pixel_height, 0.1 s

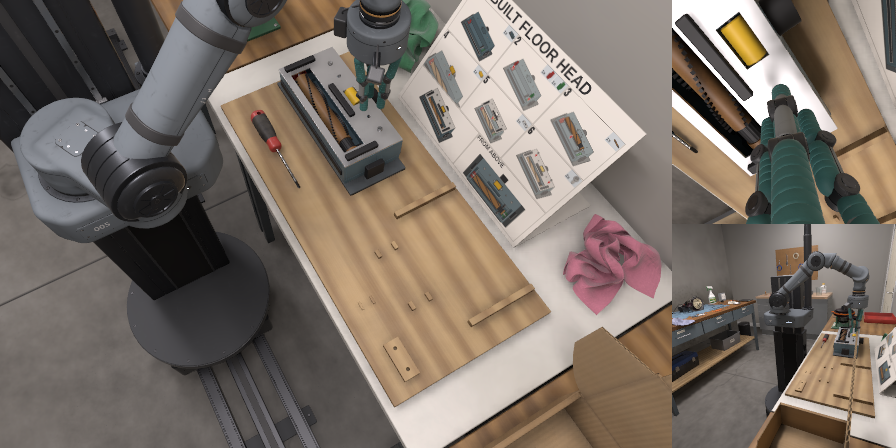R 65 757 644, 0 100 1, 78 0 62, 22. Base. Camera 894, 0 89 45, 100 0 0

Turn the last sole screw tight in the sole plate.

R375107129499450500500 B500500500
